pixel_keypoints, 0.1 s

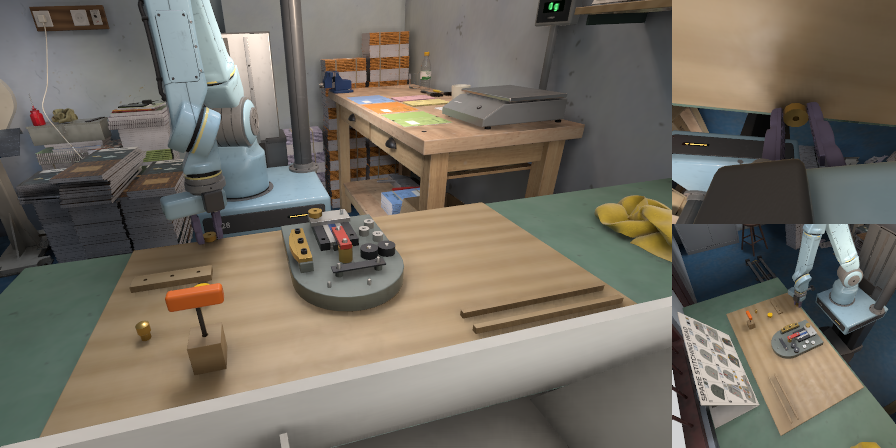R -228 16 710, 4 90 44, -84 27 -48, 24. Camera 349, -4 -90 -44

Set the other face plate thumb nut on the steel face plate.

R371410490389500485379504498
